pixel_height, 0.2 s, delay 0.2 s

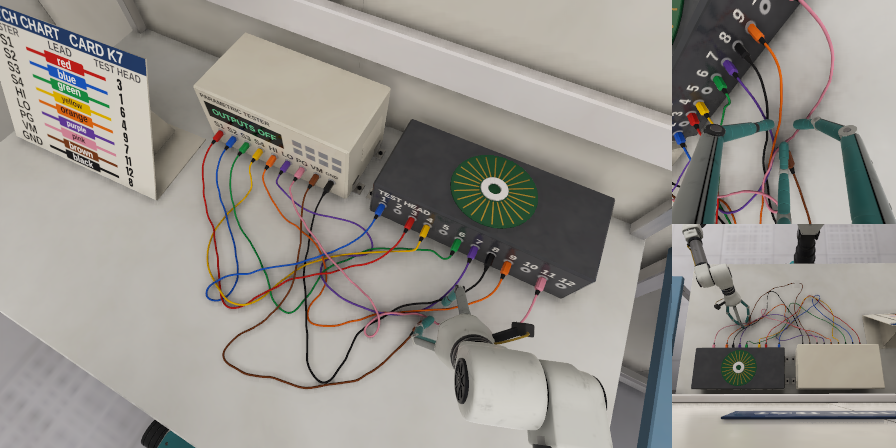R 195 698 160, 9 88 46, -18 47 -87, 34, tips 0 -24 199, 20 11 199, -20 11 199. Base. Camera 724, 0 89 45, 100 0 0

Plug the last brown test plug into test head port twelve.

R440322050508518495501t500500500i501500500m499501500 B500500500
